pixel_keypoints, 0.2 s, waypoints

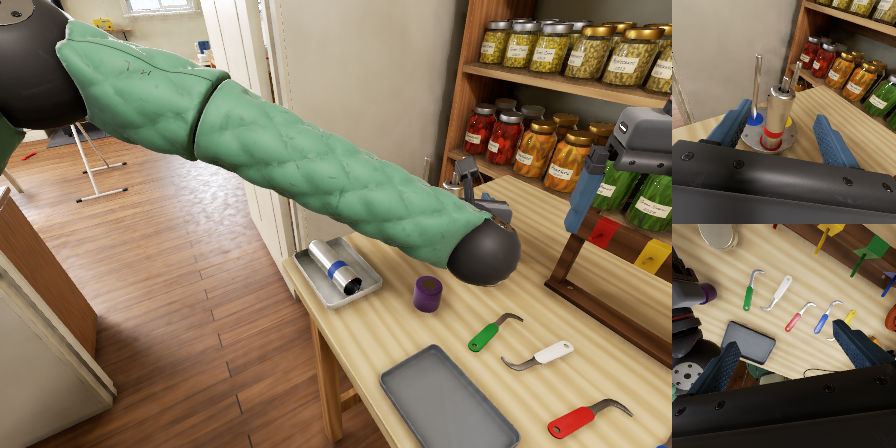R 326 6 347, 4 81 58, 93 18 -31, 110. L 223 -47 580, 23 -37 90, 97 10 -20, 74. Camera 481, -4 -81 -58

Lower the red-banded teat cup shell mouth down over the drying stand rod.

done
